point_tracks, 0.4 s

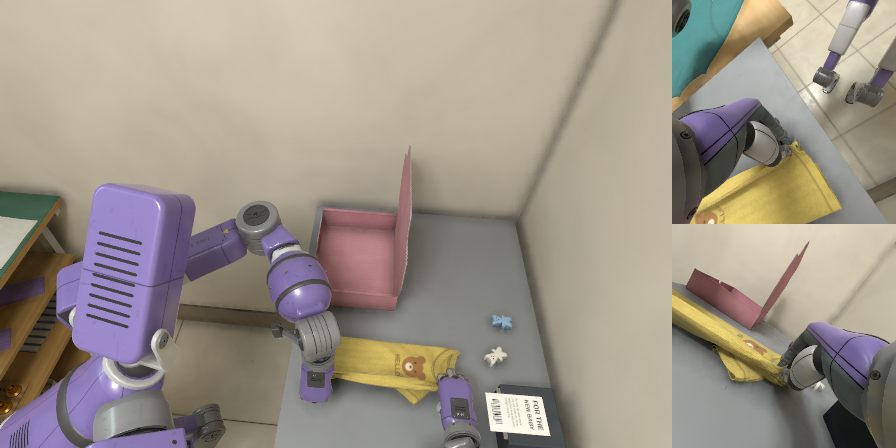R 227 355 983, 4 17 98, 9 -98 16, 0, tips 12 46 121, 20 58 125, 4 59 125, -12 53 122. L -47 332 1000, 5 17 99, 8 -98 16, 0, tips 16 -44 123, 21 -57 126, 4 -55 124, -12 -51 121. Base. Camera 1002, 1 -67 -74
0: (452.3, 399.7, 0.864)
1: (440.4, 392.8, 0.981)
2: (440.8, 383.1, 0.984)
3: (0.012, 0.046, 0.121)
4: (0.020, 0.058, 0.125)
5: (0.004, 0.059, 0.125)
6: (-0.012, 0.053, 0.122)
10: (307.7, 384.7, 0.882)
11: (313.8, 369.9, 1.002)
12: (313.0, 379.4, 0.999)
13: (0.016, -0.044, 0.123)
14: (0.021, -0.057, 0.126)
15: (0.004, -0.055, 0.124)
16: (-0.012, -0.051, 0.121)
base: (0.000, 0.000, 0.000)

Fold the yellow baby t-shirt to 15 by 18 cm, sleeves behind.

0: (451.8, 412.7, 0.859)
1: (439.8, 402.9, 0.976)
2: (440.3, 393.2, 0.979)
3: (0.020, 0.077, 0.103)
4: (0.020, 0.034, 0.114)
5: (0.005, 0.048, 0.119)
6: (-0.012, 0.052, 0.122)
10: (306.3, 397.7, 0.876)
11: (312.8, 380.2, 0.996)
12: (312.0, 389.7, 0.993)
13: (0.021, -0.077, 0.102)
14: (0.020, -0.033, 0.114)
15: (0.005, -0.046, 0.119)
16: (-0.012, -0.052, 0.121)
